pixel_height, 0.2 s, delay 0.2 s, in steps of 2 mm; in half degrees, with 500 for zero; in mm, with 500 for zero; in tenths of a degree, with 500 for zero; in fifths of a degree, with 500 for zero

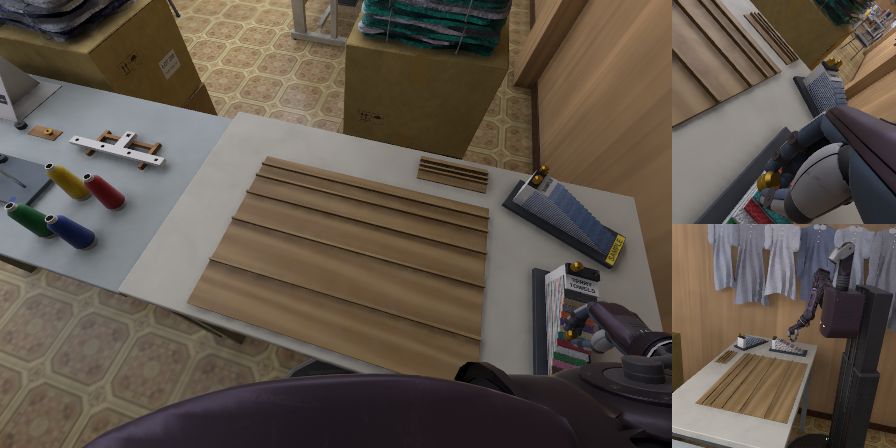R 404 540 99, -1 100 0, 10 1 99, 7, tips 13 23 104, 20 45 105, 5 39 105, -8 33 50, -18 33 45. Base. Head -3 60. Camera 1427, 0 87 50, 100 0 0

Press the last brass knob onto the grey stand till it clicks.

R606289453500534501493t500517495i498490496m499494496r499501498l500501498 B500500500
